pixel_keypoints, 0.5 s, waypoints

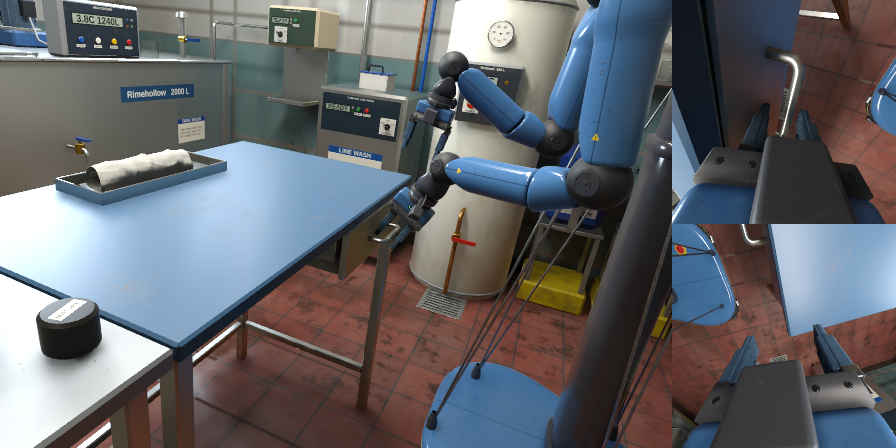R 231 -204 1236, -29 86 42, -86 -43 28, 80. L 128 31 1120, -53 69 50, 73 67 -14, 40. Base. Camera 1194, 10 -93 -37

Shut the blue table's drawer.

R600324500 L602434450579503452560478453 B499500500
